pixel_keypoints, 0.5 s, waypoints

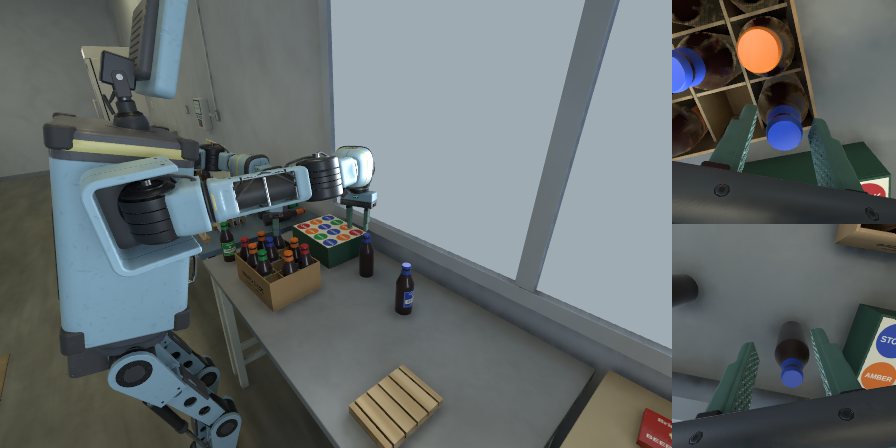R 73 7 1061, -1 94 33, -88 -16 44, 47. L -230 22 1205, -5 91 40, -22 -40 89, 46. Base. Camera 1444, -3 -91 -42

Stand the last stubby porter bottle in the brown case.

R522450500 L437454492438494492439505492 B500500500
